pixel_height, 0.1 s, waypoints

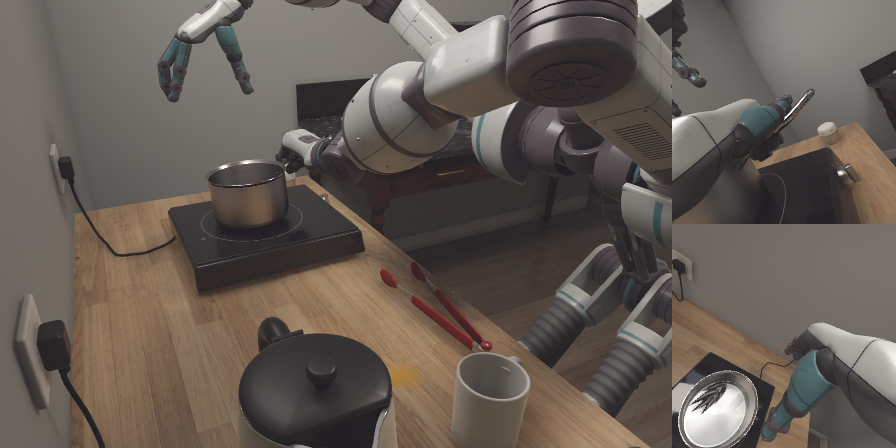R -243 167 968, 0 100 0, -90 0 -43, 119, tips 21 -14 152, 30 130 154, 6 130 155. L -100 369 1032, -34 81 49, 56 59 -58, 0, tips 80 -122 95, 32 -57 100, 8 -50 90. Camera 489, 0 43 90, 100 1 0

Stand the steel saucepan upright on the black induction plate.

R210088323i500500500m500500500 L292176120497500502500t504504503i500499499m500498497
